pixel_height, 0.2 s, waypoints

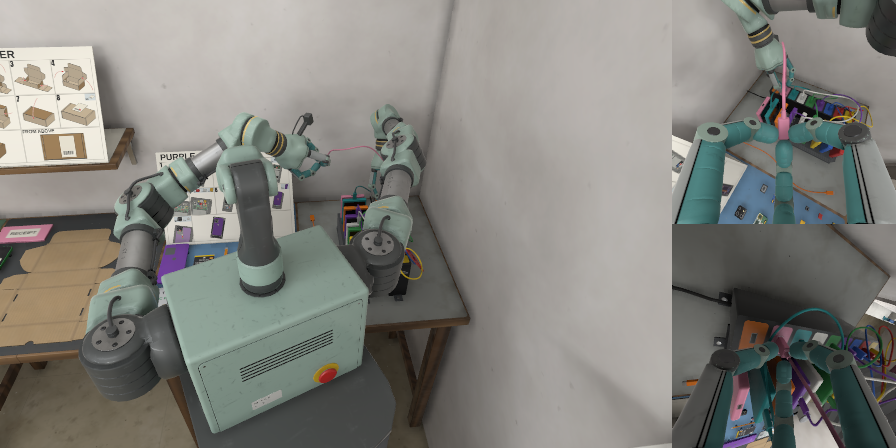R 167 837 1098, 3 92 -39, -7 -38 -92, 15, tips 0 -16 146, 13 8 146, -13 8 146. L -28 636 973, 66 62 42, 73 -39 -56, 9, tips 0 14 133, 13 -8 132, -7 -4 129. Base. Camera 1002, 1 66 75, 100 -2 0

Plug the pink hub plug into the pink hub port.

R384194171500500500506t500498500i503501501m497502501 L320163366500500500491t500496497i495506495m500500500 B500500500
